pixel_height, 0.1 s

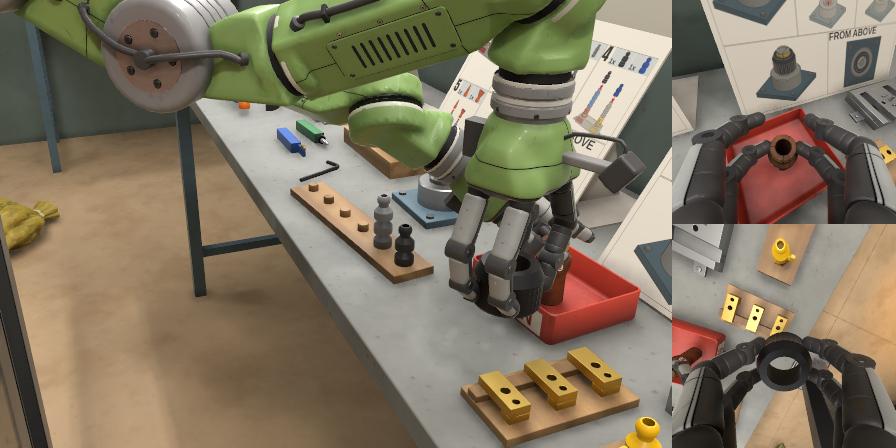R 146 308 525, -1 100 0, -68 0 -73, 38, tips 19 -26 145, 18 27 146, -18 28 146, -18 -27 146. L 259 362 727, 82 57 -2, -3 0 -100, 42, tips 18 29 146, 18 -29 147, -18 -21 147, -18 20 146. Base. Camera 456, 0 43 90, 100 0 0

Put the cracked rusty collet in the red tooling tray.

R507280149500500500485t499530487i504456476m504455476r504544477 L562231095500500500501t500500500i500500500m500517494r500483494 B500500500
